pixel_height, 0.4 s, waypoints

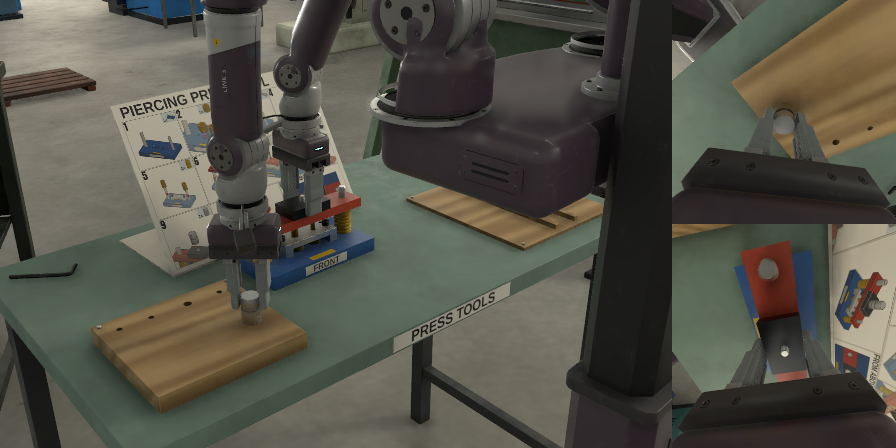R -66 513 1209, -1 100 0, -65 0 76, 50. L -132 556 964, 1 100 0, -100 1 5, 29. Base. Camera 594, -1 42 91, 100 2 0

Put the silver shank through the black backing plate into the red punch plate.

R301201081500500500515 L249297038500500500471 B500500500
